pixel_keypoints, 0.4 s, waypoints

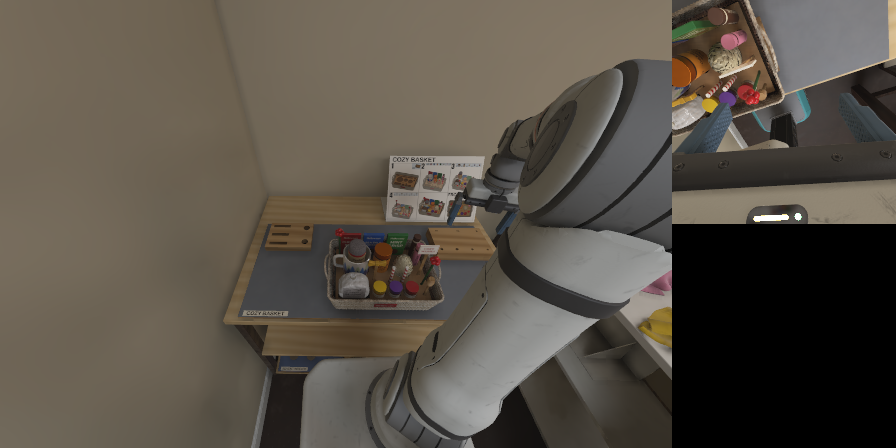R 366 1 590, 0 72 70, 96 19 -19, 110. Base. Camera 748, 0 -71 -70

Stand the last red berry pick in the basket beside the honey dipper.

done
